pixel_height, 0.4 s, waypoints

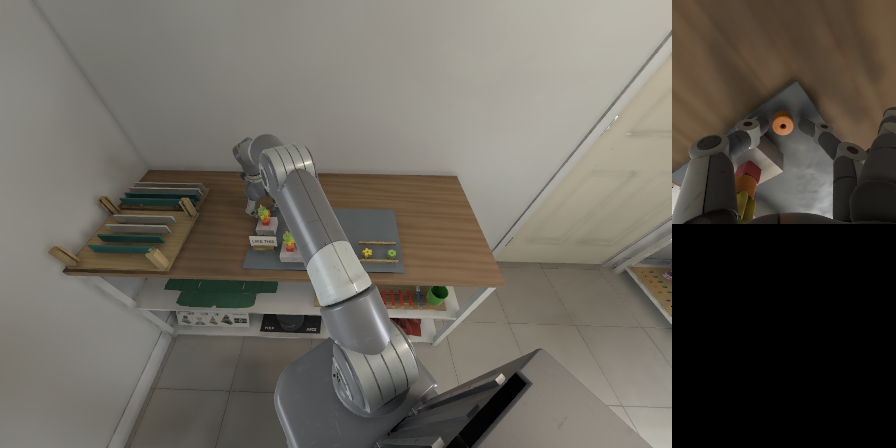R -291 754 729, 0 100 0, 67 0 74, 39, tips 0 -32 176, 30 125 157, 0 30 178, -30 124 157. Base. Head -33 49. Camera 788, 0 75 66, 100 0 0

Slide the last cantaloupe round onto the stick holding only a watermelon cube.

R265210034500500500490t500505500i500500499m500495500r500499501 B500500500 E500500
